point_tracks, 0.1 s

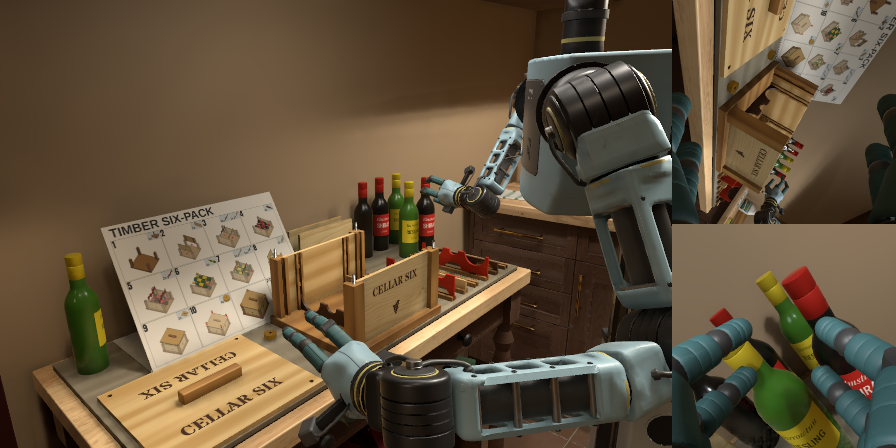R 288 -99 1455, -39 -19 90, 80 42 43, 38, tips 18 -27 131, 19 27 131, -19 27 131, -19 -27 131. L -13 190 659, -40 8 91, -51 -85 -14, 112, tips 19 66 131, 19 -66 131, -19 -66 131, -19 66 131. Base. Camera 533, -3 -96 -27
0: (457.2, 195.0, 1.347)
1: (425.2, 185.0, 1.443)
2: (439.3, 193.8, 1.468)
3: (0.018, -0.027, 0.131)
4: (0.019, 0.027, 0.131)
5: (-0.019, 0.027, 0.131)
6: (-0.019, -0.027, 0.131)
10: (366.5, 384.5, 0.549)
11: (300.2, 324.8, 0.649)
12: (350.4, 404.4, 0.668)
13: (0.019, 0.066, 0.131)
14: (0.019, -0.066, 0.131)
15: (-0.019, -0.066, 0.131)
16: (-0.019, 0.066, 0.131)
base: (0.000, 0.000, 0.000)

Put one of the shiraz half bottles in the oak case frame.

0: (470.5, 202.6, 1.368)
1: (434.8, 189.9, 1.450)
2: (448.9, 192.4, 1.482)
4: (0.019, 0.028, 0.131)
10: (366.2, 384.6, 0.549)
11: (299.9, 324.9, 0.649)
12: (350.1, 404.6, 0.668)
